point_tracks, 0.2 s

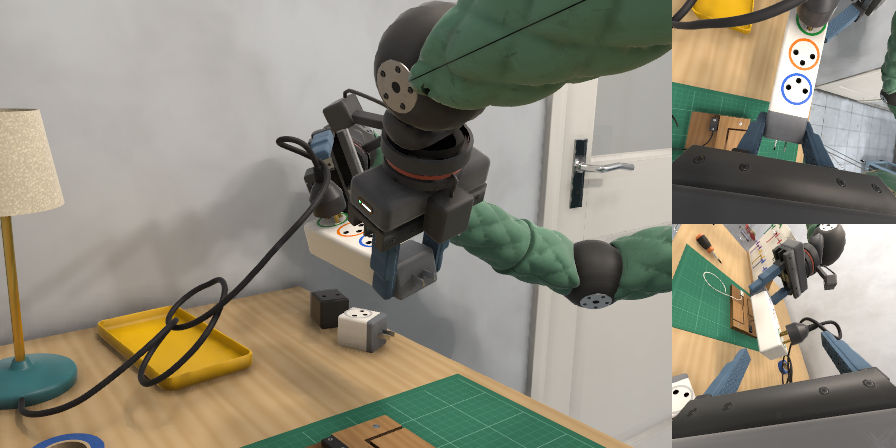R 2 -28 743, -6 37 -93, -34 -88 -33, 99. L 66 42 605, -2 73 68, 81 -38 44, 46. Camera 322, 1 -98 -21
0: (342.0, 166.6, 0.854)
1: (354.5, 244.0, 0.762)
2: (318.0, 149.0, 0.723)
10: (421.9, 165.7, 0.523)
11: (433.7, 254.8, 0.619)
12: (378.7, 284.5, 0.590)

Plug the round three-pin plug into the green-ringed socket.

0: (342.6, 163.3, 0.839)
1: (345.8, 246.8, 0.754)
2: (322.5, 151.5, 0.708)
10: (422.5, 165.4, 0.522)
11: (429.7, 256.3, 0.617)
12: (382.9, 281.3, 0.592)
